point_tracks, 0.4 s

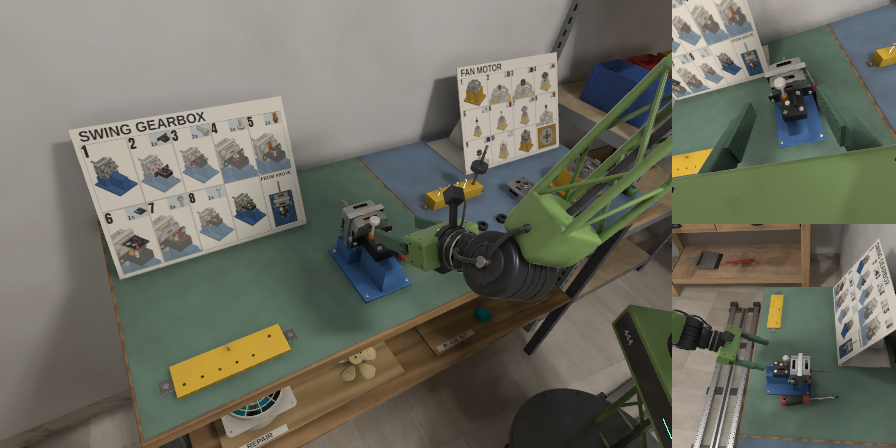R 116 9 749, -46 -20 87, 87 -27 40, 80. Base. Camera 680, 8 -74 -67
0: (443.7, 243.8, 0.645)
1: (375.7, 235.7, 0.729)
2: (420.2, 220.5, 0.769)
base: (0.000, 0.000, 0.000)

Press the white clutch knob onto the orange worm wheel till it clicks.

done
